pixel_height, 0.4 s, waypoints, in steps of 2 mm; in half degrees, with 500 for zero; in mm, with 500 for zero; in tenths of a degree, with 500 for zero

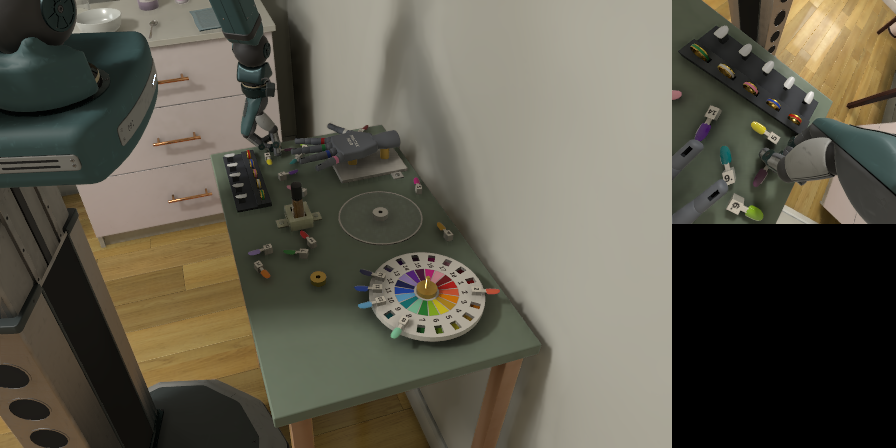R -151 703 1129, 60 80 8, -79 60 -10, 0, tips 46 49 117, 21 48 121, 6 33 82. Base. Camera 1517, -1 64 77, 100 2 0

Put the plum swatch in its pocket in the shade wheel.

R276136419500501500500t498501500i499500500m500500500 B500500500
